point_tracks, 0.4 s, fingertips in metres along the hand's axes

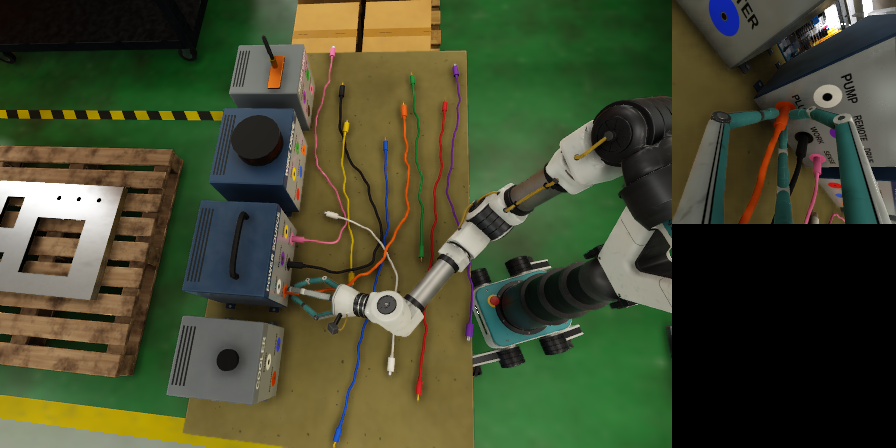R -116 185 1055, -85 -7 52, -5 -98 -20, 18, tips 0 -16 199, 11 9 198, -15 7 199. Base. Camera 1089, -12 -32 -94
0: (329.4, 297.7, 0.992)
1: (293.2, 296.8, 1.059)
2: (292.2, 283.8, 1.051)
3 thumb: (0.000, -0.016, 0.199)
4 index: (0.011, 0.009, 0.198)
5 middle: (-0.015, 0.007, 0.199)
base: (0.000, 0.000, 0.000)

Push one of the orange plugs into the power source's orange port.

0: (340.0, 283.0, 0.962)
1: (303.9, 285.6, 1.035)
2: (302.5, 266.9, 1.025)
3 thumb: (0.000, -0.023, 0.199)
4 index: (0.019, 0.011, 0.199)
5 middle: (-0.020, 0.011, 0.199)
